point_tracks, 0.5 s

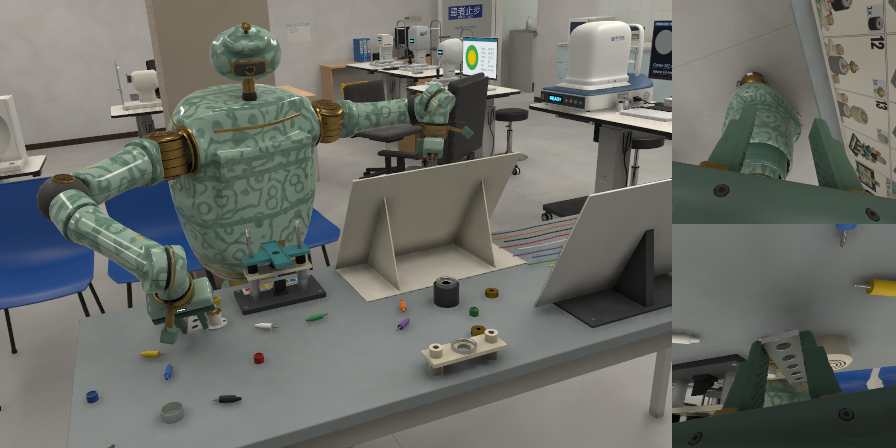R -273 193 1139, 5 57 82, -97 24 -11, 29. L 251 -110 1566, -3 96 27, -20 26 -94, 47. Base. Camera 603, -7 -94 -34
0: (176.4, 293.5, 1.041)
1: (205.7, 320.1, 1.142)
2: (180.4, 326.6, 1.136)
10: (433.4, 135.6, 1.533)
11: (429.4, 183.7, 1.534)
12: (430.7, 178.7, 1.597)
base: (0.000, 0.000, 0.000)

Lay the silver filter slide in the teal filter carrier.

0: (177.1, 234.0, 1.047)
1: (215.0, 249.5, 1.155)
2: (202.5, 265.5, 1.148)
10: (405.9, 128.5, 1.456)
11: (395.8, 176.1, 1.430)
12: (386.1, 174.4, 1.494)
